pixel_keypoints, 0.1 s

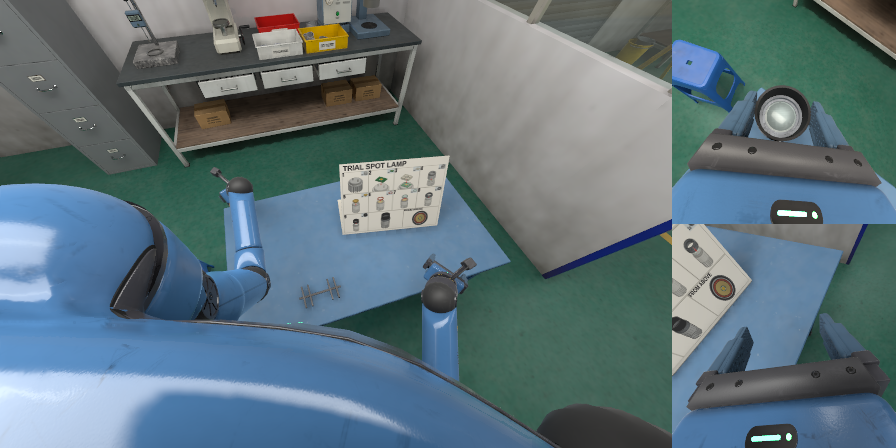R 356 142 722, 50 -15 85, 75 56 -34, 94. L -426 -128 916, -52 -6 85, 69 -61 38, 72. Base. Camera 849, 0 -53 -85

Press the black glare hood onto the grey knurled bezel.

R605585500 L400449500406442503385463498 B500500500
